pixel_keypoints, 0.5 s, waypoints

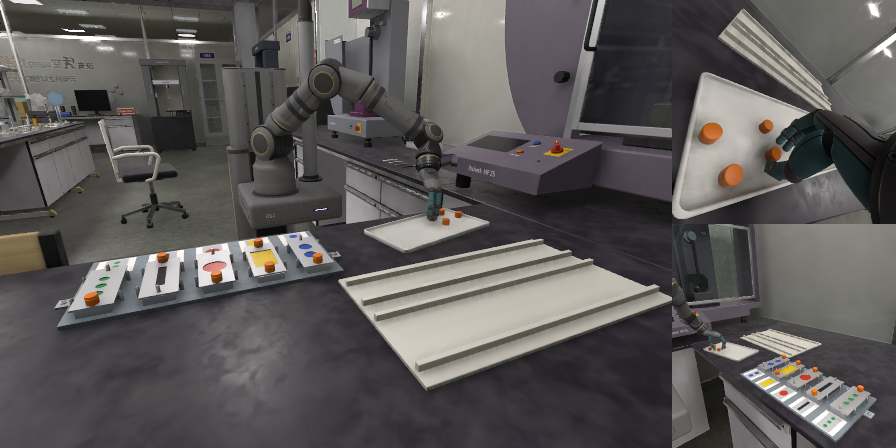R 250 -27 902, 0 96 28, -14 28 -95, 26, tips 13 20 104, 18 59 105, 3 59 105. Base. Camera 1112, -1 -94 -35

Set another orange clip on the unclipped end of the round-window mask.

R598416501593483497596488505t500501500i500499500m500499500 B500500500
